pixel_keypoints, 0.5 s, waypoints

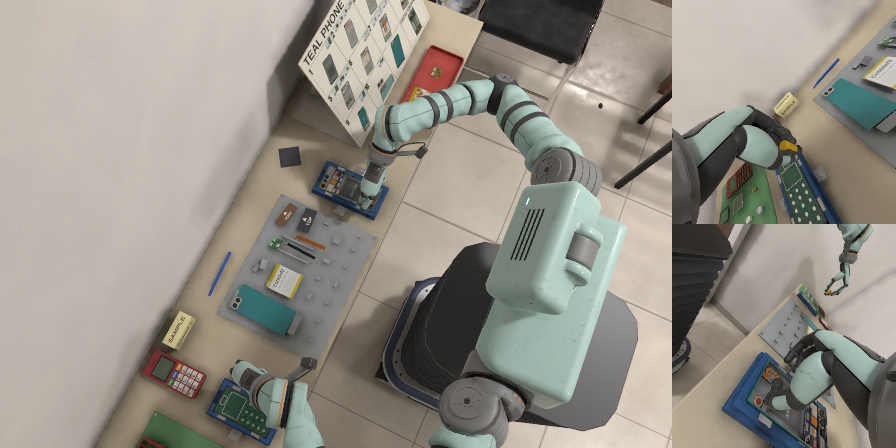R 77 -57 1298, -6 39 92, -46 80 -37, 17, tips 14 19 90, 14 60 91, 5 37 62. L -160 294 1099, 1 29 96, 90 41 -13, 5, tips 12 -30 105, 20 -48 105, 5 -47 105. Base. Camera 1257, 0 -29 -96

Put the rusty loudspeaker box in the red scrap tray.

R538430514t500500500i500500500m500499500 L407719500421726501413720500t503482493i497514494m500505498 B500500500
